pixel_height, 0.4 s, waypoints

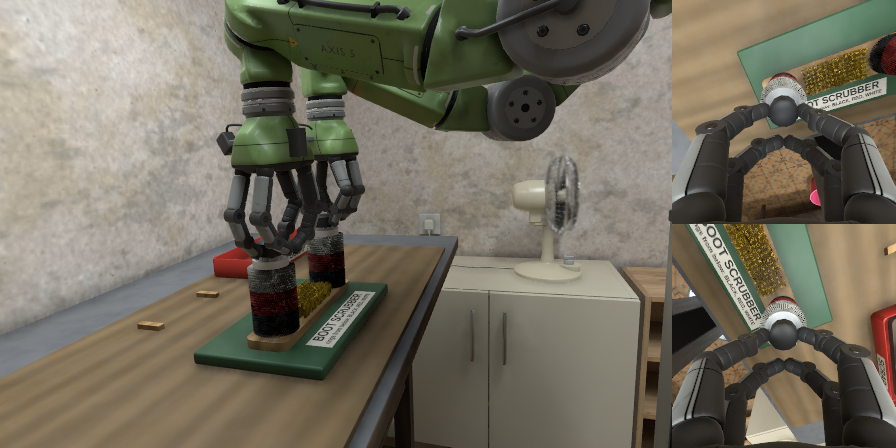R -14 119 723, -1 100 0, -74 0 67, 26, tips 19 -21 145, 18 21 147, -18 7 144, -18 -7 143. L -74 119 530, 0 100 0, 64 0 77, 26, tips 19 20 146, 18 -22 147, -18 -7 142, -18 7 142. Base. Camera 267, -1 18 98, 100 6 0

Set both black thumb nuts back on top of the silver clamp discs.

R324215147500423500510t500493501i500503499m500515501r500485501 L283242147499425500513t500507500i500493500m500486503r500513503 B500500500
